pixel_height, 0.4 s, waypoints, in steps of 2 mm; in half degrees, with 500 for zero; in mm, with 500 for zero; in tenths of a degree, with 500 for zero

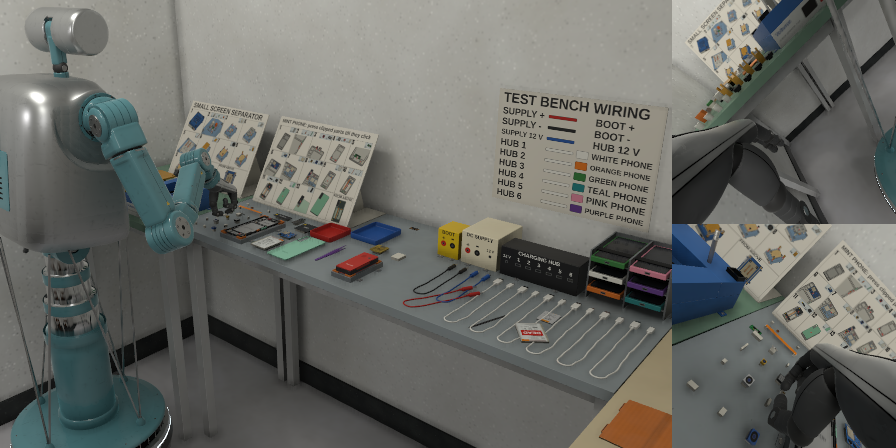R -342 708 1937, 0 100 0, 65 0 76, 2, tips 18 34 106, 18 57 108, 6 45 65. L -939 823 2010, 0 100 0, -67 0 -75, 96, tips 15 12 123, 21 -106 124, 4 -106 125. Base. Camera 1543, 0 36 93, 100 1 0

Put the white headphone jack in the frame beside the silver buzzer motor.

R234220421500501500498t500504498i501497498m500500500 B500500500
